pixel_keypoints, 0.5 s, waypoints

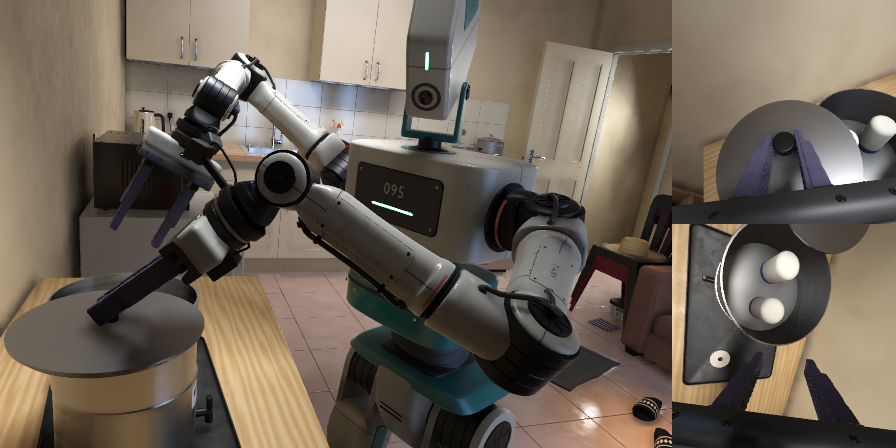R -336 12 852, -52 85 4, -75 -43 -50, 62. L -265 94 593, -82 55 13, -1 -25 97, 31. Base. Camera 585, 10 -96 -25

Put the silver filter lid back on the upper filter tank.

R341412580329514521287477526 L349497662292557657283565712 B500500500
